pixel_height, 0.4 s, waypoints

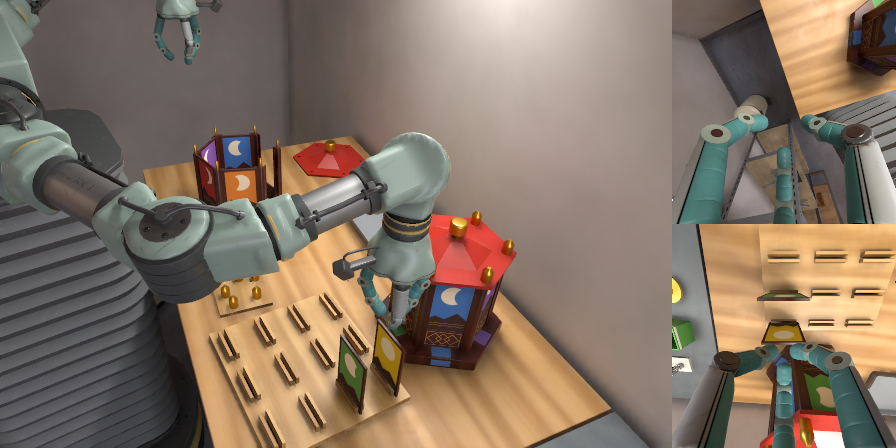R 102 541 522, -1 100 -1, 1 1 100, 17, tips 0 -16 146, 15 8 147, -14 8 147. L -349 430 1240, 0 100 0, 55 0 -83, 43, tips 0 30 147, 25 -15 147, -25 -15 147. Base. Camera 713, 2 60 80, 100 -4 0

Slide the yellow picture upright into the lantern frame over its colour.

R391316160500500499499t500501500i499500499m500500499 L182053283500500500501i500500500m500500500 B500500500
